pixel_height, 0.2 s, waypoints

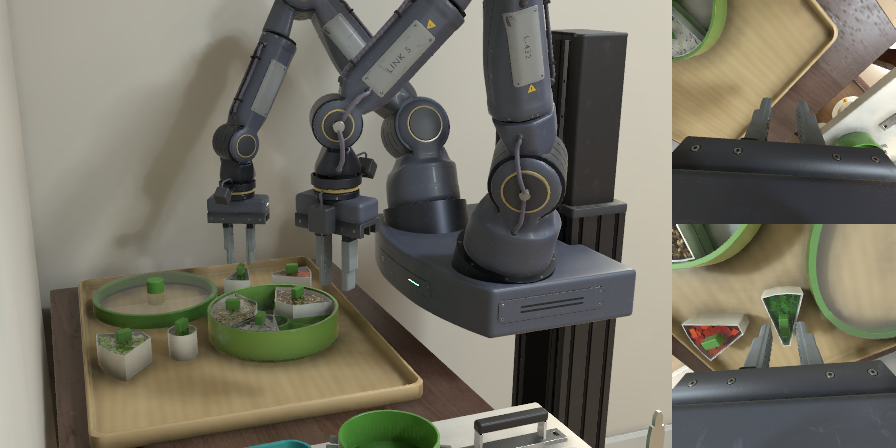R -189 507 1534, 0 100 0, -99 0 12, 28. L -2 400 1110, 0 100 0, 81 0 -58, 28. Base. Camera 595, 0 28 96, 100 1 0

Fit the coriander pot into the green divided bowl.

R240264071500500500480 L336278195 B500500500
